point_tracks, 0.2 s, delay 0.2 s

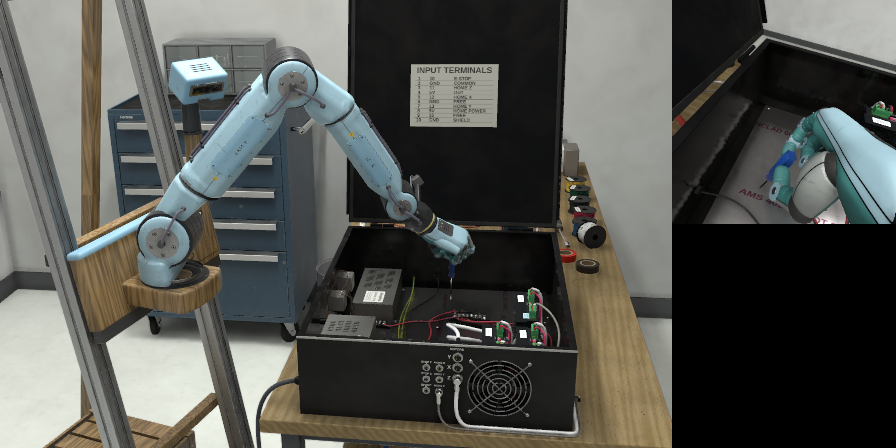R 275 83 2054, 11 69 71, 98 4 -20, 3, tips 18 34 106, 18 59 108, 6 45 63, -10 43 56, -22 42 51. Camera 1633, -3 -94 -34
0: (450.8, 222.9, 1.968)
1: (446.7, 257.8, 2.056)
2: (456.6, 258.3, 2.052)
3: (0.018, 0.034, 0.106)
4: (0.018, 0.059, 0.108)
5: (0.006, 0.045, 0.063)
6: (-0.010, 0.043, 0.056)
7: (-0.022, 0.042, 0.051)

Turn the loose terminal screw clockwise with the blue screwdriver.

0: (452.0, 213.3, 1.993)
1: (447.5, 257.5, 2.054)
2: (456.0, 258.0, 2.050)
3: (0.016, 0.036, 0.105)
4: (0.019, 0.054, 0.104)
5: (0.006, 0.045, 0.062)
7: (-0.021, 0.041, 0.051)
